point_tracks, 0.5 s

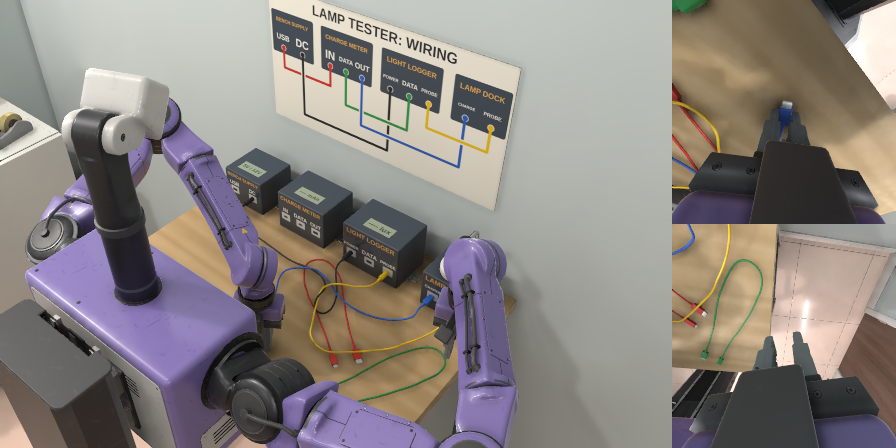R 212 219 1201, 0 76 65, 93 24 -28, 26. L -148 235 1392, 0 76 65, -99 -9 10, 15. Base. Camera 1104, 0 -76 -65
0: (466.9, 302.8, 1.122)
1: (445.5, 346.6, 1.207)
2: (471.5, 354.4, 1.195)
10: (256.4, 299.4, 1.314)
11: (251.8, 339.9, 1.394)
12: (269.3, 341.8, 1.391)
base: (0.000, 0.000, 0.000)

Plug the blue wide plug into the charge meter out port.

0: (466.8, 302.8, 1.122)
1: (445.4, 346.6, 1.207)
2: (471.4, 354.4, 1.194)
10: (262.8, 255.7, 1.314)
11: (260.2, 302.8, 1.386)
12: (272.7, 297.1, 1.398)
